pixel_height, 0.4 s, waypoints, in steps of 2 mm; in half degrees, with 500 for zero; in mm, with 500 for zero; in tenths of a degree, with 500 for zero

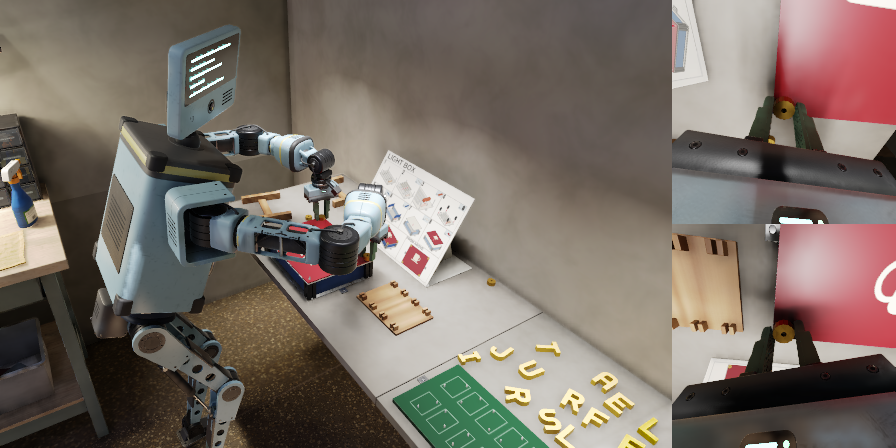R 105 898 1313, 0 100 0, -78 0 63, 26. L -45 897 1554, 0 100 0, -91 0 -42, 26. Base. Camera 1842, 0 51 86, 100 -1 0

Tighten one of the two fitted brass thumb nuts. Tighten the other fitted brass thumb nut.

R367254472500605500490 L320215473500604500490 B500500500
